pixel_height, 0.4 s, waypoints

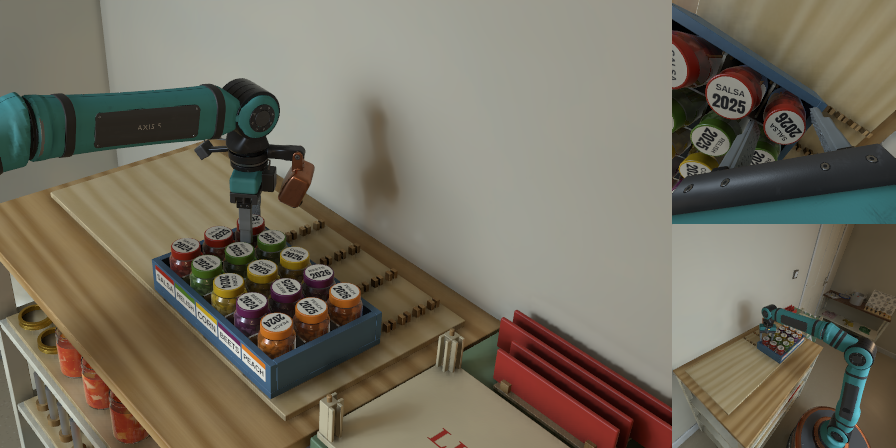R -128 842 1353, 0 100 0, 11 0 99, 68. Camera 946, 2 53 85, 100 -3 0

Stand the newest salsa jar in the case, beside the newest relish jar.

R239191177
